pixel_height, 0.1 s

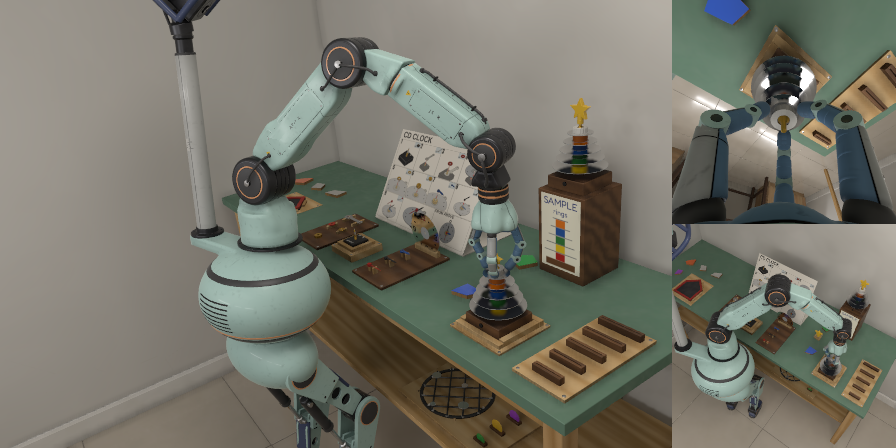R 250 600 1088, -1 100 -1, 61 0 -79, 36, tips 0 -27 146, 22 13 147, -22 13 146. Base. Camera 742, -6 39 92, 99 15 0

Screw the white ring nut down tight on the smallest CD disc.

R495265142500448501501t500500500i500500500m500500500 B500500500
